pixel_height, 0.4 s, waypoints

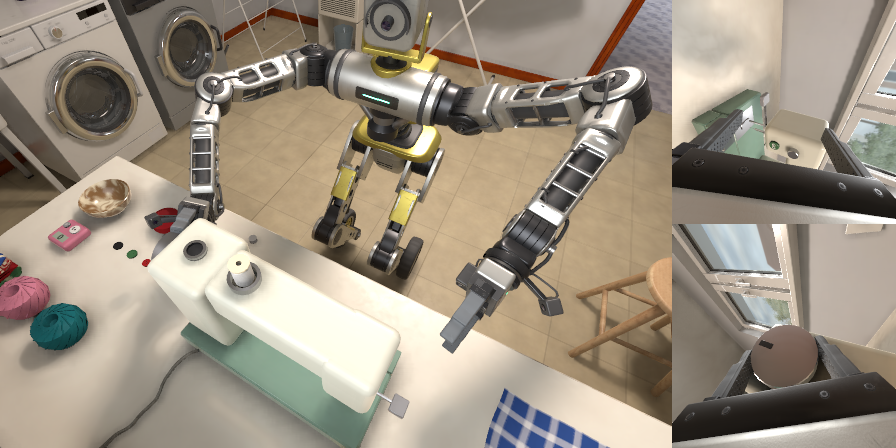R -271 497 326, 10 -46 -88, -27 84 -47, 83. L 178 510 181, -64 35 -69, -30 -93 -19, 110. Camera 711, 1 79 62, 100 -1 0

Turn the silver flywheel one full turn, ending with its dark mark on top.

R174251213500501500527 L450338201500500500501
